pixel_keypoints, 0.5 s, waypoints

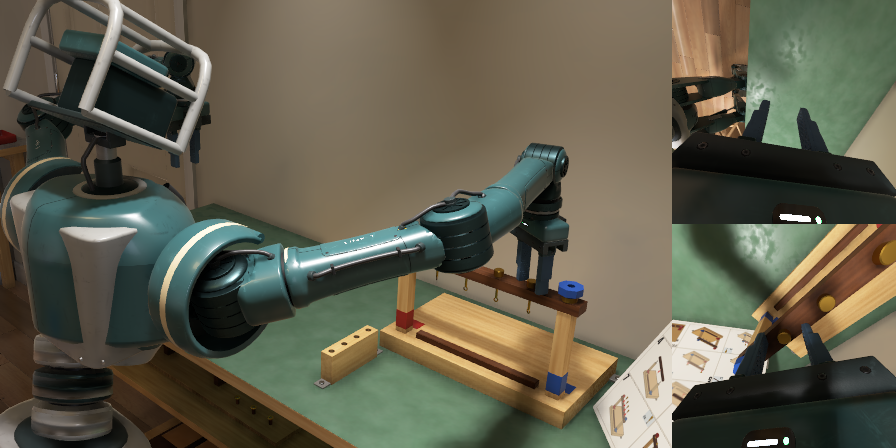R 338 97 1218, 1 93 36, -30 -34 89, 48. L -324 -139 1519, -3 93 37, 69 -25 68, 39. Base. Camera 764, 2 -93 -36

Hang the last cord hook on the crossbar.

R700480498709594490680562506 L346320500 B500500500
